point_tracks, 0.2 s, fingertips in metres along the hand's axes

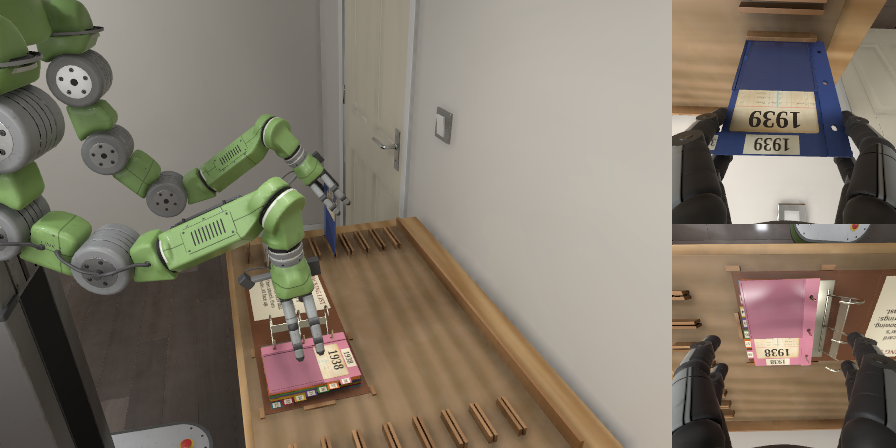R -66 187 913, 12 86 50, -26 -45 85, 126, tips 19 -78 145, 18 78 144, -18 77 145, -18 -77 145. L -3 -76 1334, 62 61 49, -25 -44 86, 121, tips 18 69 147, 18 -69 146, -18 -59 148, -18 59 148. Base. Camera 719, -1 -89 -46
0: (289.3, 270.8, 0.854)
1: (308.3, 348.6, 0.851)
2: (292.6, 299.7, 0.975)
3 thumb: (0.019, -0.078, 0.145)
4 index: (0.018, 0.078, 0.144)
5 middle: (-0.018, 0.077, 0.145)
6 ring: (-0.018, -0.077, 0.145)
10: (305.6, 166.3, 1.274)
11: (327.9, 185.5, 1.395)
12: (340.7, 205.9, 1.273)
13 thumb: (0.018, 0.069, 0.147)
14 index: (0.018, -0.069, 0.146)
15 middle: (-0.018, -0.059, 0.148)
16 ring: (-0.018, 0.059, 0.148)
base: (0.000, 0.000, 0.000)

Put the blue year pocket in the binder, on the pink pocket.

0: (289.4, 270.8, 0.854)
1: (308.4, 348.5, 0.851)
2: (292.8, 299.8, 0.975)
3 thumb: (0.019, -0.079, 0.144)
4 index: (0.018, 0.079, 0.144)
5 middle: (-0.018, 0.079, 0.144)
6 ring: (-0.018, -0.079, 0.144)
10: (306.0, 163.2, 1.266)
11: (329.1, 183.8, 1.380)
12: (340.6, 201.9, 1.271)
13 thumb: (0.018, 0.065, 0.148)
14 index: (0.018, -0.061, 0.148)
